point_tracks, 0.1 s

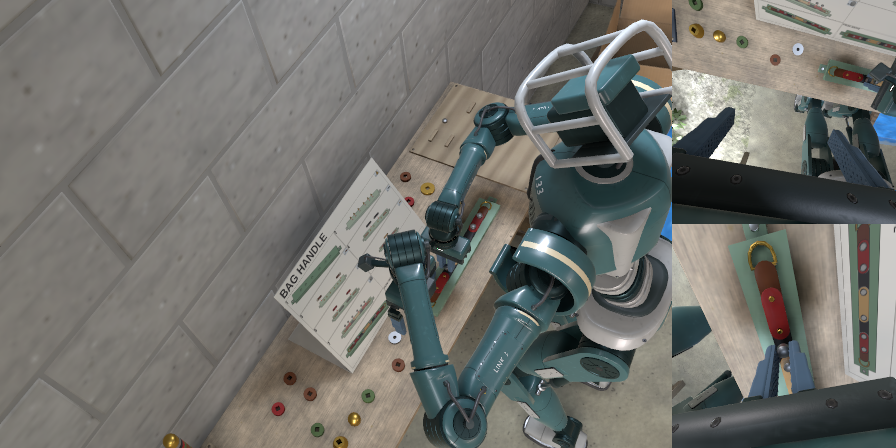R 274 100 1655, 18 56 81, -83 -36 43, 13. L 158 160 1334, 19 55 81, 53 -75 39, 110. Base. Camera 1493, -19 -55 -81
0: (443.5, 237.4, 1.558)
1: (452.2, 266.2, 1.648)
2: (440.0, 261.0, 1.662)
10: (408.7, 273.7, 1.236)
11: (430.2, 277.7, 1.359)
12: (398.5, 330.1, 1.308)
base: (0.000, 0.000, 0.000)

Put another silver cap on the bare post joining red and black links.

0: (443.4, 238.1, 1.559)
1: (449.5, 266.0, 1.652)
2: (442.2, 262.9, 1.661)
10: (408.7, 273.6, 1.236)
11: (430.2, 277.7, 1.359)
12: (398.6, 330.0, 1.308)
